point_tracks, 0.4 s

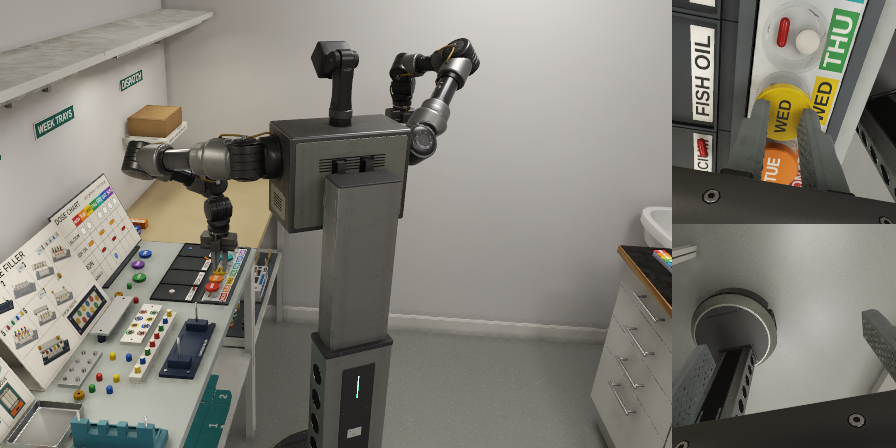R 233 -311 2305, -5 91 41, 91 -12 39, 110. L -383 142 2034, -5 91 41, 99 9 -8, 22. Base. Camera 1932, 5 -91 -41
0: (400.4, 108.0, 2.256)
1: (382.0, 140.9, 2.280)
2: (412.4, 138.5, 2.331)
10: (217.8, 233.1, 1.984)
11: (225.1, 266.6, 2.032)
12: (212.6, 265.4, 2.035)
base: (0.000, 0.000, 0.000)

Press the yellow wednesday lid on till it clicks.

0: (399.4, 107.7, 2.259)
1: (381.1, 140.6, 2.282)
2: (411.6, 138.1, 2.333)
10: (206.0, 228.2, 1.975)
11: (213.8, 261.9, 2.023)
12: (201.1, 260.8, 2.026)
